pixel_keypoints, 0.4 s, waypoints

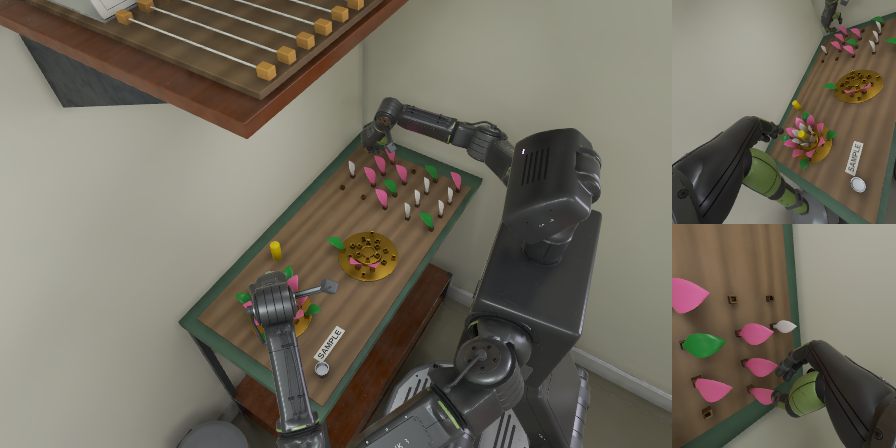R 154 -257 1577, 46 19 87, -88 20 42, 20, tips 15 29 125, 24 64 126, 7 64 125, -10 40 66, -21 39 59. L -113 177 996, 4 63 78, 31 73 -61, 96, tips 15 12 123, 21 -106 124, 4 -106 125, -13 -107 122, -28 -104 102. Base. Camera 1192, -4 -63 -78

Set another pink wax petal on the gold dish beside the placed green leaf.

R526354540551373528538375536t500500500i499500500m500500500r500500500l500500500 L439577500t500500500 B500500500
